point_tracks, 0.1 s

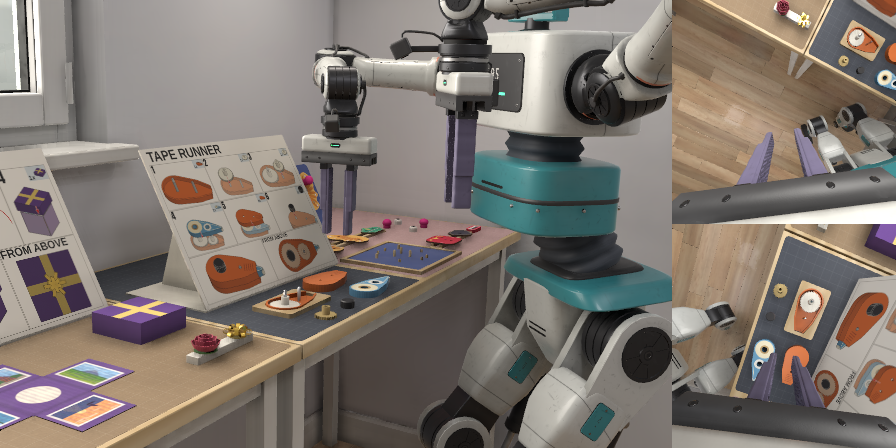R 2 6 1498, -3 98 19, -95 -9 30, 28. L 164 -37 1110, -2 98 20, -8 -20 98, 38. Base. Camera 423, 2 -98 -19
0: (338.1, 160.8, 1.475)
1: (348.7, 227.4, 1.490)
2: (323.9, 225.1, 1.505)
10: (460.9, 106.1, 1.086)
11: (451.7, 192.0, 1.138)
12: (461.2, 199.1, 1.081)
base: (0.000, 0.000, 0.000)

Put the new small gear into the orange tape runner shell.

0: (340.9, 148.4, 1.522)
1: (351.4, 212.8, 1.540)
2: (326.8, 211.0, 1.552)
10: (460.9, 106.1, 1.086)
11: (451.7, 192.0, 1.138)
12: (461.2, 199.0, 1.081)
